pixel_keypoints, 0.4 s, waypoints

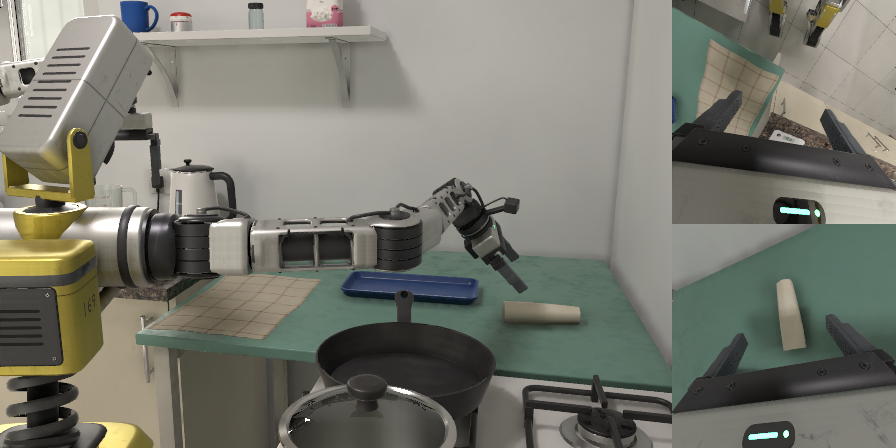R 365 93 1276, 67 69 27, -12 46 -88, 110. L -398 -85 1180, 1 98 22, -100 1 -1, 110. Base. Camera 484, -1 -98 -21

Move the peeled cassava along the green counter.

R651538512683580497689616528 L276365566270457532299453550 B500500500
